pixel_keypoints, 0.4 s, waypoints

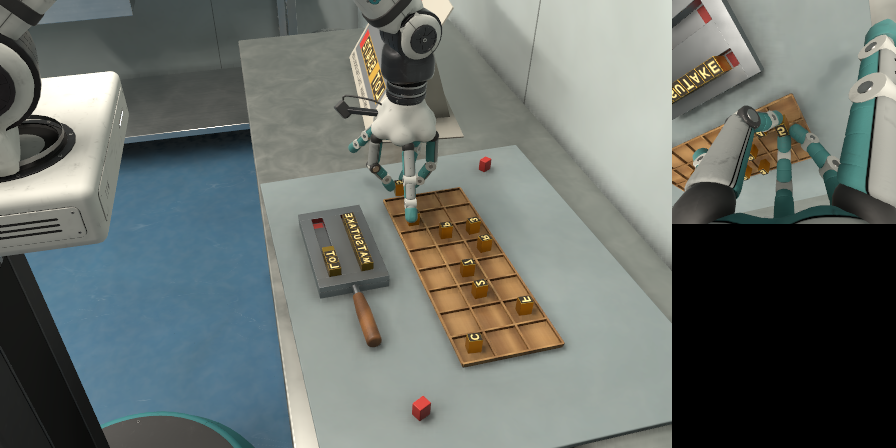R 105 -72 1045, 0 80 60, 93 -23 30, 16, tips 0 -16 147, 110 -35 132, 9 12 146, -10 14 147, -106 -35 135. Base. Camera 656, -4 -79 -61

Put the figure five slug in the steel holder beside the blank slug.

R535343443524449447541442448t500502499i500500500m500499500r501498500l496499496 B500500500
